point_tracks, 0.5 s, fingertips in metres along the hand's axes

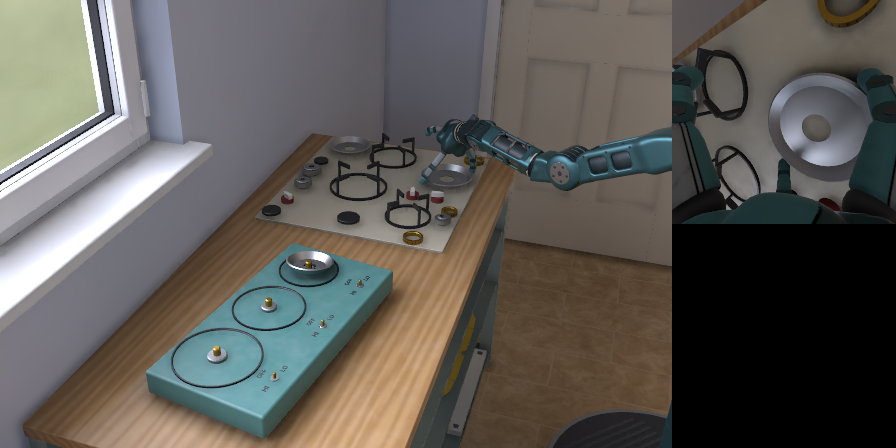R 297 -176 2242, -22 47 85, 34 86 -38, 148, tips 0 -97 145, 80 46 148, -80 46 148. Base. Camera 1004, -1 -87 -49
0: (455.1, 136.8, 2.140)
1: (428.6, 136.6, 2.274)
2: (452.0, 185.7, 2.210)
3 thumb: (0.000, -0.097, 0.145)
4 index: (0.080, 0.046, 0.148)
5 middle: (-0.080, 0.046, 0.148)
base: (0.000, 0.000, 0.000)

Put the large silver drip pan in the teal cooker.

0: (456.0, 126.7, 2.126)
1: (429.2, 127.2, 2.261)
2: (452.8, 176.2, 2.196)
4 index: (0.071, 0.041, 0.152)
5 middle: (-0.071, 0.041, 0.152)
